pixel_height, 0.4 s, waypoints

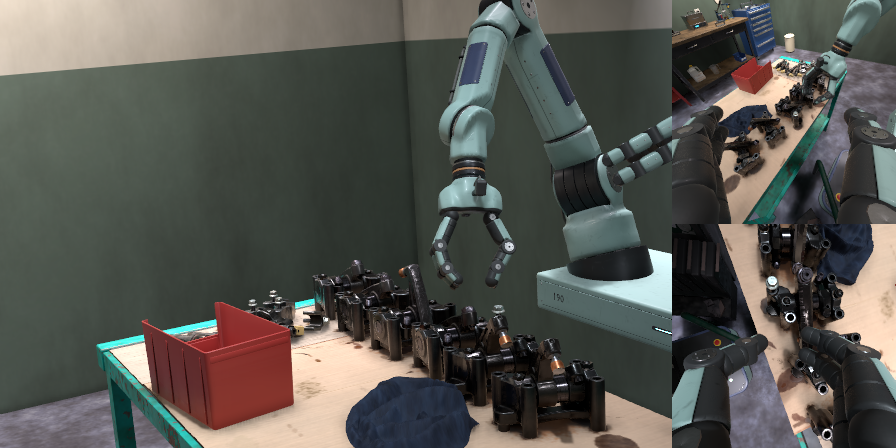R 209 443 1648, -6 89 -44, -99 -10 -6, 42, tips 0 -33 177, 15 31 178, -15 31 178. L 423 223 1431, -81 47 34, 41 5 91, 152, tips 0 92 177, 15 -91 178, -15 -91 178. Camera 578, -1 20 98, 100 8 0

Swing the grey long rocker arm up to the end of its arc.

R462281127520493542499t500500500i500500500m500500500 L629158355
